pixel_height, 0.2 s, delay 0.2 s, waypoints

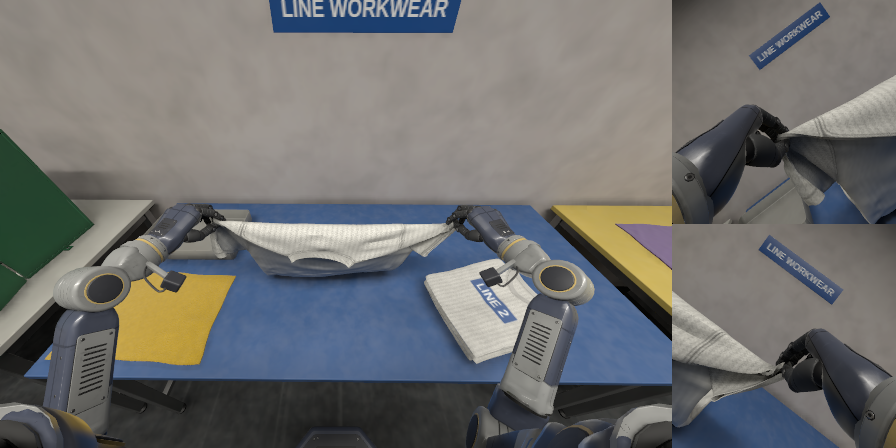R 305 394 427, -20 71 68, -20 -71 68, 0, tips 11 53 118, 21 58 126, 3 61 126, -12 53 122, -28 54 109. L -290 368 401, 20 71 68, -20 71 -68, 0, tips 17 -53 119, 23 -62 127, 4 -56 125, -13 -50 122, -27 -53 109. Base. Head 0 42. Camera 728, 0 67 74, 100 0 0

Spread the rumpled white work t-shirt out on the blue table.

R449219334500500500500t510526482i499475488m502487494r500500500l500500500 L219218361501500500500t503474482i497529486m500510495l500500500 B478499500
